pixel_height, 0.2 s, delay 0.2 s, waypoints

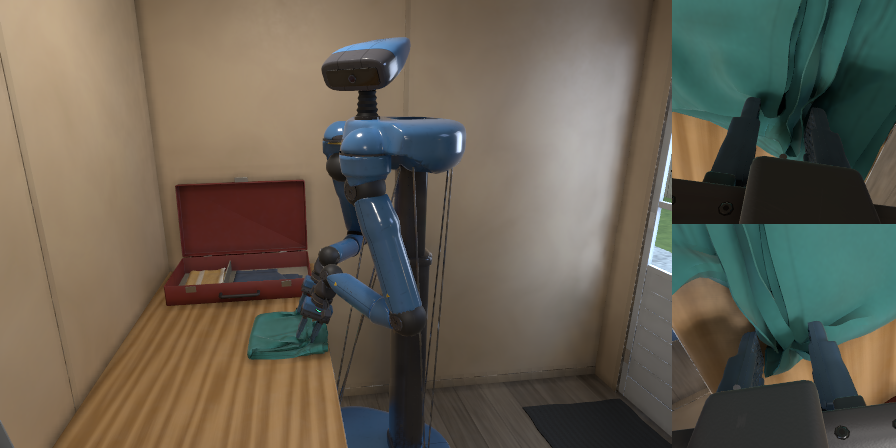R -126 742 1473, -41 91 -5, -91 -41 -5, 38. L -114 743 1293, -40 91 -5, 91 41 5, 37. Base. Camera 785, -1 27 96, 100 2 0

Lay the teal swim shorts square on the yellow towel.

R310309042502499487500 L310334041502500487500 B500500500
